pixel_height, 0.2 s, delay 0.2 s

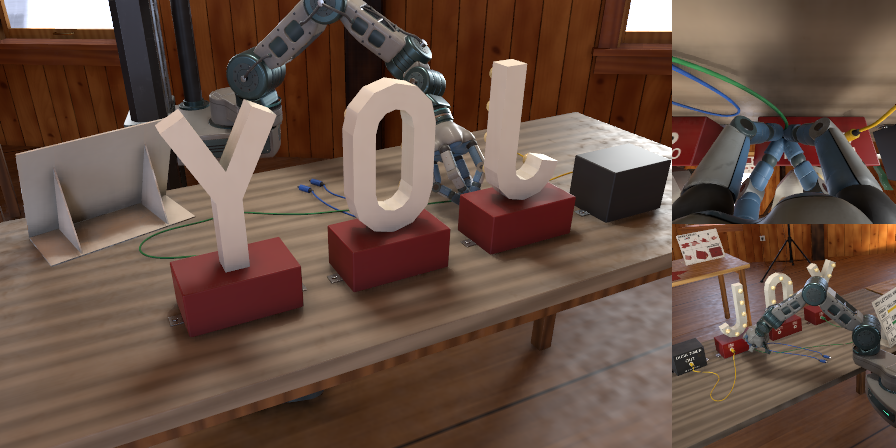R 252 548 1140, 28 71 -64, 85 -50 -17, 4, tips 0 -15 156, 12 0 156, 0 9 154, -10 0 155. Base. Camera 599, -1 47 88, 100 3 0

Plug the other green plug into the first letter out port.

R468196051500500500496t500516491i474500483m500478486r522500486 B500500500
